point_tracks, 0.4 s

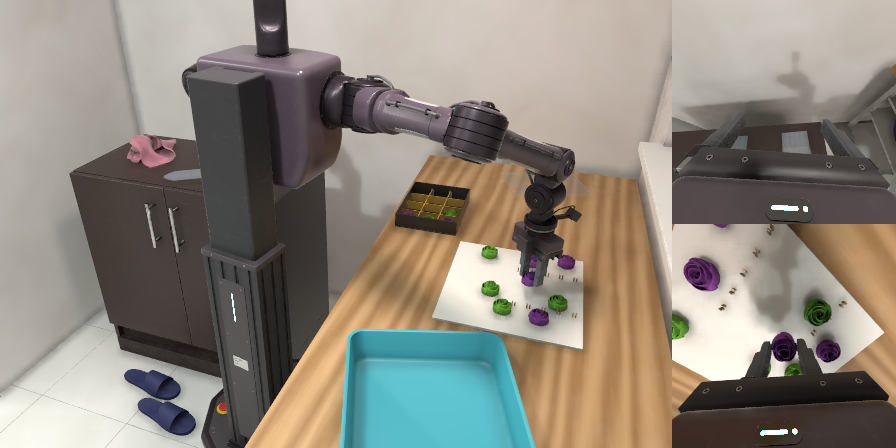R 453 120 1298, 3 88 48, 40 43 -81, 37. L -163 -399 1932, 24 23 94, 88 35 -31, 110. Base. Camera 809, -2 -88 -48
0: (538.1, 229.6, 1.240)
1: (522.2, 268.6, 1.321)
2: (539.0, 281.0, 1.275)
10: (276.0, 91.8, 1.818)
11: (304.0, 112.9, 1.912)
12: (271.7, 102.0, 1.952)
base: (0.000, 0.000, 0.000)

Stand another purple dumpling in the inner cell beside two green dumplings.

0: (515.0, 201.3, 1.301)
1: (501.2, 240.5, 1.381)
2: (516.2, 251.1, 1.336)
10: (276.0, 91.8, 1.819)
11: (304.0, 112.9, 1.912)
12: (271.7, 102.1, 1.952)
